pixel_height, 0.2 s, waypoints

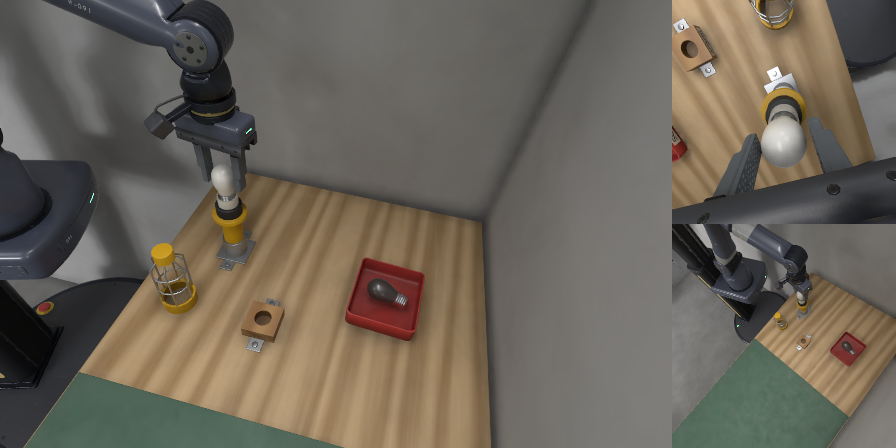R -154 421 502, 0 100 0, -93 0 37, 49. Camera 604, 5 72 70, 100 -7 0

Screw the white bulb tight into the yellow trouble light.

R223177183500500500496
